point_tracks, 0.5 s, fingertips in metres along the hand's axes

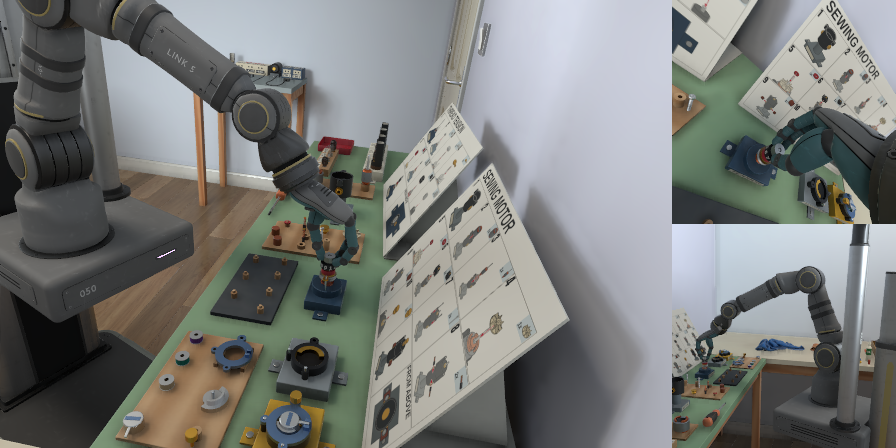R -10 44 649, -9 88 46, 93 24 -28, 10, tips 10 30 103, 21 50 105, 6 54 106. Base. Camera 411, 9 -89 -45
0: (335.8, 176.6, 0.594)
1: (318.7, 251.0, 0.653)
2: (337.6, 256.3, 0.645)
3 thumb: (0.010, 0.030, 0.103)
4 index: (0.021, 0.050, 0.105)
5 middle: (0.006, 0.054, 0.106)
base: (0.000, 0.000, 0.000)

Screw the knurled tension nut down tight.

0: (334.9, 177.3, 0.593)
1: (321.1, 252.6, 0.651)
2: (333.4, 256.7, 0.644)
3 thumb: (0.019, 0.050, 0.094)
4 index: (0.018, 0.037, 0.100)
5 middle: (0.005, 0.040, 0.100)
